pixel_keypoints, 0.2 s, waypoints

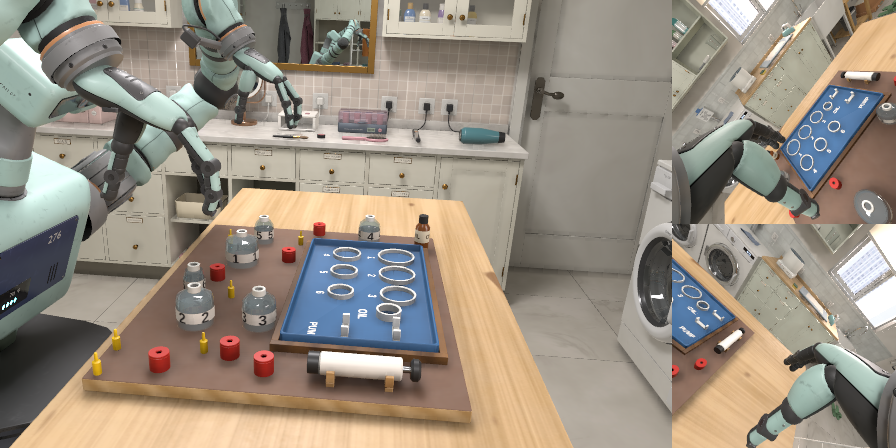R -158 -26 507, -4 94 33, 98 10 -16, 81, tips 13 -10 103, 18 89 104, 3 90 105. L -116 -172 925, -4 94 33, -97 -11 20, 79, tips 13 7 104, 18 -85 105, 3 -86 105. Base. Camera 425, 4 -94 -33

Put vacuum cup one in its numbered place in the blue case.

R316249501275448501378463501 L423261511399367515448376506t500495500i500504500m500505500 B500500500
